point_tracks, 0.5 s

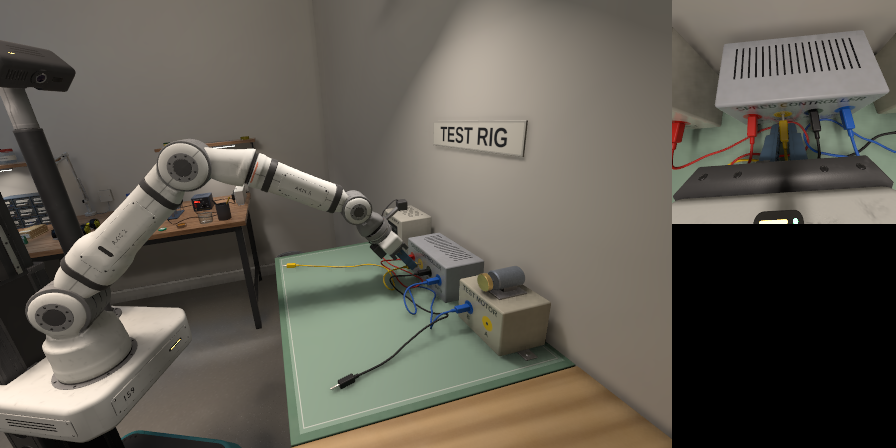R 196 103 821, 68 64 37, 22 30 -93, 11. Camera 442, -9 -94 -33
0: (380.7, 233.5, 0.777)
1: (406.3, 259.3, 0.835)
2: (411.5, 264.3, 0.806)

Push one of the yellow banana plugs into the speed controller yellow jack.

0: (385.9, 233.0, 0.781)
1: (412.6, 259.2, 0.834)
2: (416.1, 262.3, 0.815)
